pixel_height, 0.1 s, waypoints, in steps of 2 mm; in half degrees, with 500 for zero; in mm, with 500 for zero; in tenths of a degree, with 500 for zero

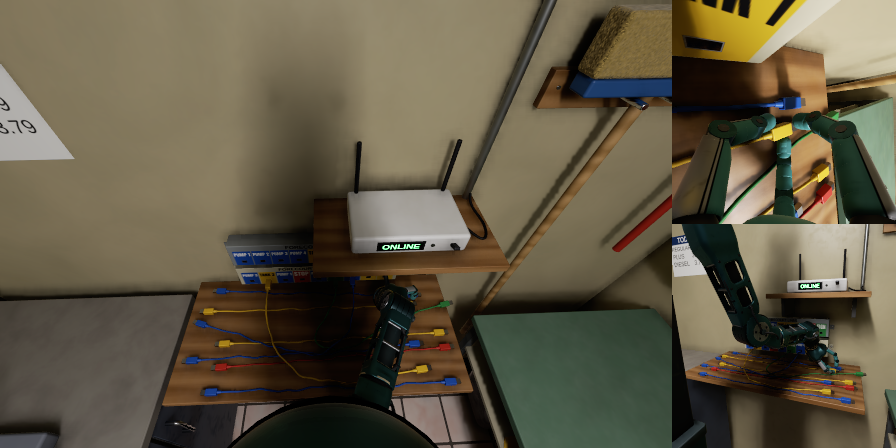R 223 822 439, 58 73 37, 77 -34 -55, 25, tips 0 -20 152, 18 10 153, -18 11 152. Base. Camera 1733, 0 73 68, 100 0 0

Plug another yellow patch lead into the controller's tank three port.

R406301454500500500492t500504501i495497500m503498500 B501500499
